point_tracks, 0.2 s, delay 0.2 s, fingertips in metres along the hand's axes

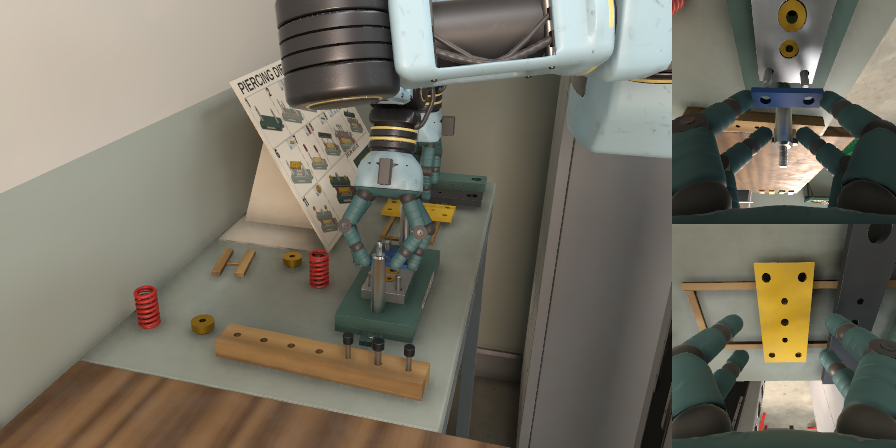R 148 -71 1130, 1 92 40, 30 -38 87, 69, tips 19 -43 132, 19 43 131, -19 42 131, -19 -43 131. L 58 43 809, -9 100 4, 97 10 -22, 53, tips 19 37 131, 19 -32 131, -19 -19 129, -19 20 129. Base. Camera 1273, -1 -92 -40
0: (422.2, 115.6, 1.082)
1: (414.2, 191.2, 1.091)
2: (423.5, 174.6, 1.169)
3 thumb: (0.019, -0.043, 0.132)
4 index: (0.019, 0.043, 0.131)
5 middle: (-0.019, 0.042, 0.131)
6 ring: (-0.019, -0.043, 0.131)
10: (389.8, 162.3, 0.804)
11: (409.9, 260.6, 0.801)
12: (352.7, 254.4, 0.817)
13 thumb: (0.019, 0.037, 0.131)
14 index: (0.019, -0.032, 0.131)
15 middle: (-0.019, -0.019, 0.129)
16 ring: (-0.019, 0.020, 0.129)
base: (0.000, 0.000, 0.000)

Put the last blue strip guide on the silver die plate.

0: (422.2, 115.6, 1.083)
1: (414.1, 191.3, 1.091)
2: (423.5, 174.6, 1.170)
5 middle: (-0.019, 0.043, 0.131)
10: (391.3, 168.8, 0.807)
11: (404.3, 266.4, 0.804)
12: (359.3, 260.7, 0.820)
13 thumb: (0.019, 0.031, 0.131)
14 index: (0.019, -0.021, 0.129)
15 middle: (-0.019, -0.023, 0.130)
16 ring: (-0.019, 0.022, 0.130)
